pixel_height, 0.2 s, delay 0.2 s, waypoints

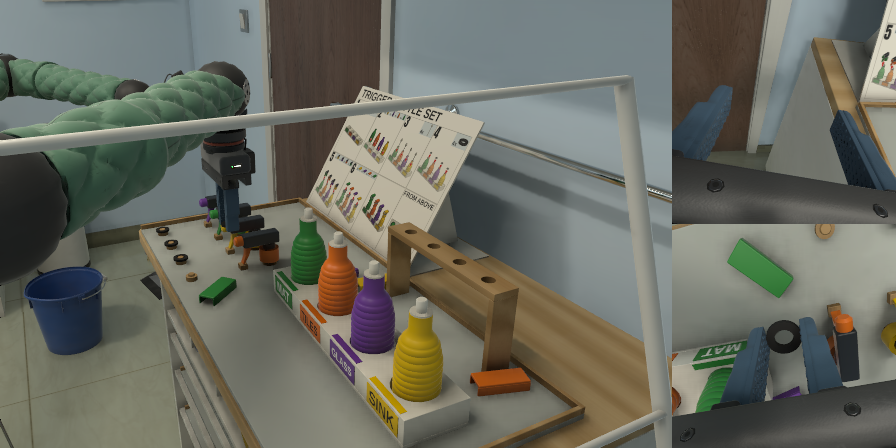R -176 368 919, -1 100 0, -46 0 89, 25. L -280 347 1449, 89 41 22, 24 0 -97, 78. Base. Camera 498, 0 38 93, 100 0 0

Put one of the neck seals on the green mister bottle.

R274196180500500499475 L220129152500500500500 B500500500
